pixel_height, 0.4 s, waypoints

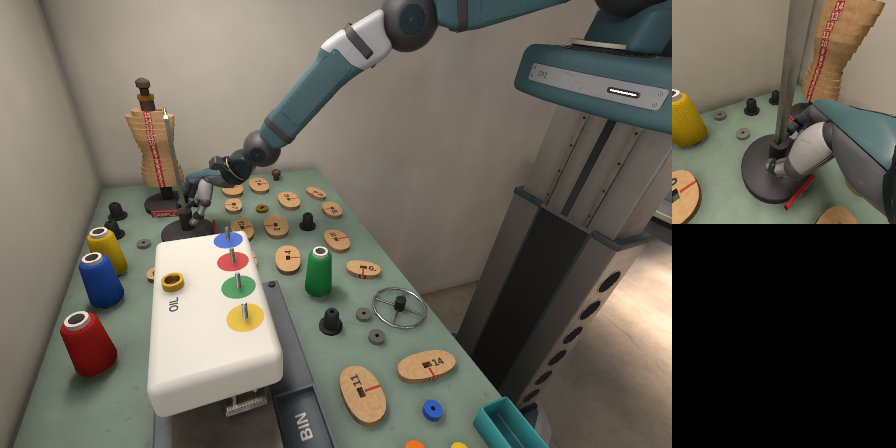R -304 424 651, -37 83 -41, -77 -2 64, 22, tips 15 21 124, 15 73 125, 6 43 74. Base. Camera 478, 4 54 84, 100 -7 0

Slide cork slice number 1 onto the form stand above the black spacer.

R190207068500501500501t500497500i500503500m500500500
